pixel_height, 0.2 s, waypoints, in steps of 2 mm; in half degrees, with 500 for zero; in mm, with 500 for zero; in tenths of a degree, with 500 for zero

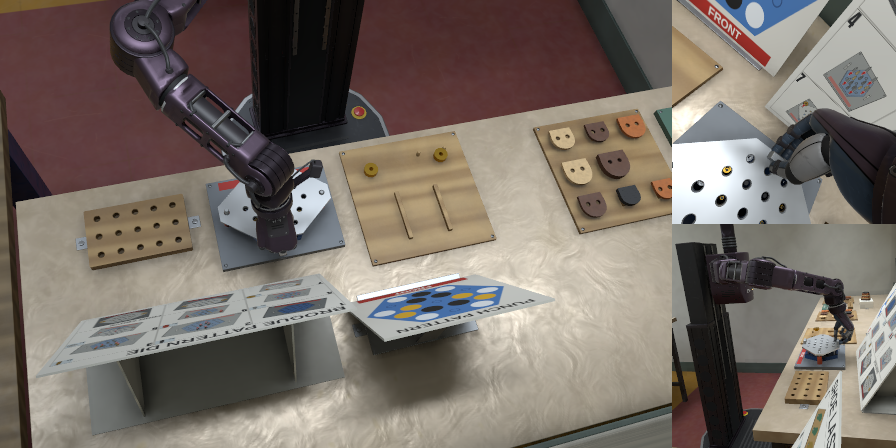R -1 1036 461, -5 91 41, 23 41 -88, 7, tips 12 29 105, 20 48 106, 4 49 105, -9 36 47, -18 35 43. Base. Camera 1908, 8 90 42, 100 -9 0

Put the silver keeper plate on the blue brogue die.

R282232434500500500493t502520492i498492497m500493497r500499500l500500500 B500500500
